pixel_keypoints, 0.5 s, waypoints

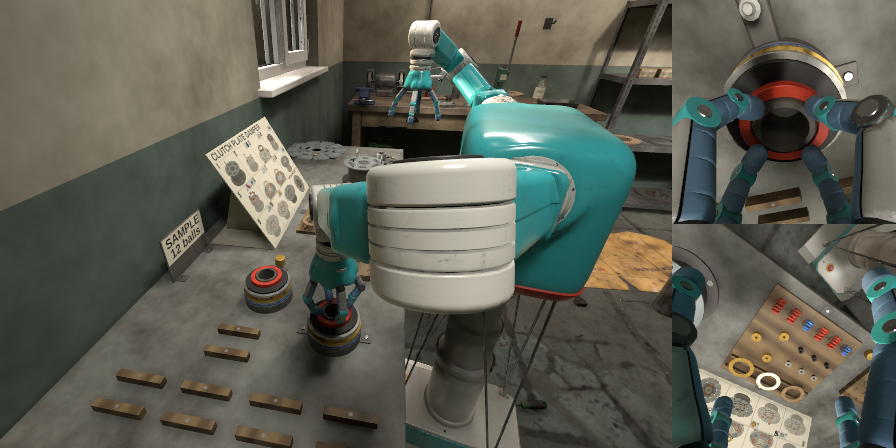R 242 -337 994, -1 86 51, -34 48 -81, 126, tips 0 -72 123, 71 0 123, 0 71 123, -71 0 123. L -4 156 605, 0 86 51, 95 -16 27, 41, tips 0 28 122, 27 0 122, 0 -27 122, -28 0 122. Camera 1366, 1 -86 -51

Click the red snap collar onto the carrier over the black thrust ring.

R581273500580330500572344500i501500500m500501500r499500500 L499538507517610508479623502t500505502i509500504m500491504r495500504
